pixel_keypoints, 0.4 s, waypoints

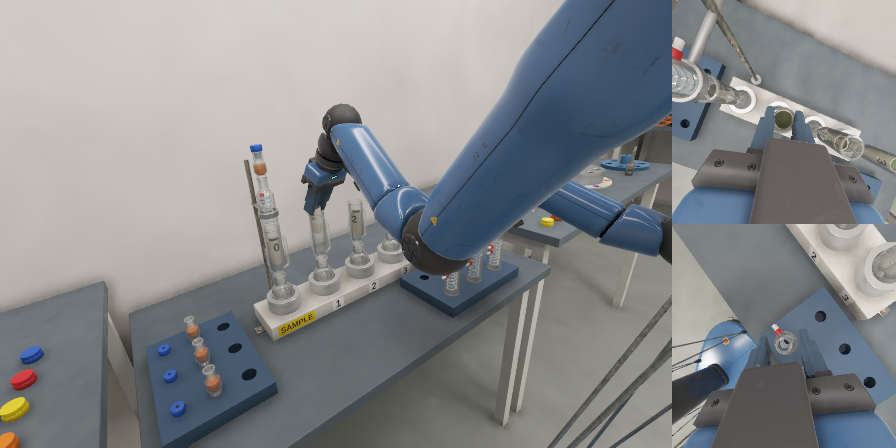R 285 71 782, -41 86 30, -12 -37 92, 43. L -51 -44 788, -28 69 66, 68 -34 65, 27. Camera 533, -9 -92 -39

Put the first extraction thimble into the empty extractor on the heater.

R643477500619546517612537484 L491412500488465507468478493
